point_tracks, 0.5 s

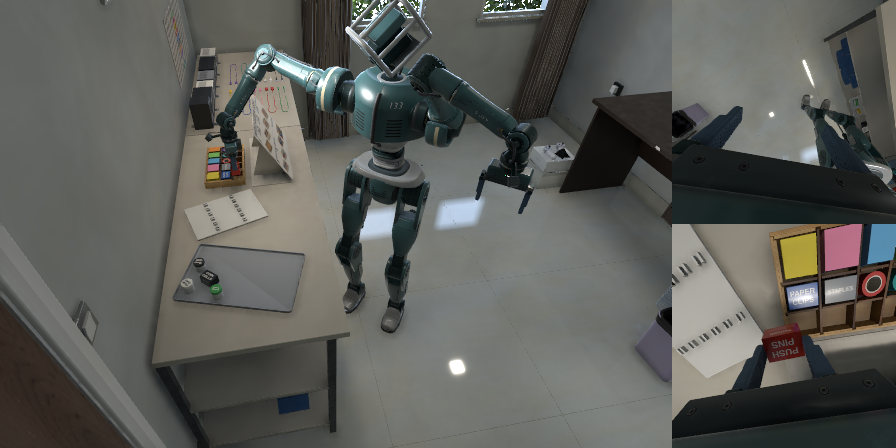R -445 -264 1843, 0 73 68, -24 -66 71, 50. L 465 -62 1196, 0 73 68, -87 -34 36, 110. Base. Camera 1984, 0 -73 -68
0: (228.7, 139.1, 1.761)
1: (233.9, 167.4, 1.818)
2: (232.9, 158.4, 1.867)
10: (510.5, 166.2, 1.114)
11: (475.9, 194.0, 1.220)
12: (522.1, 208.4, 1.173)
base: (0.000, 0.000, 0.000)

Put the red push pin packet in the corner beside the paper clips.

0: (229.6, 139.3, 1.809)
1: (234.2, 166.4, 1.868)
2: (234.1, 158.8, 1.912)
10: (510.4, 166.3, 1.115)
11: (475.8, 194.0, 1.220)
12: (522.0, 208.5, 1.173)
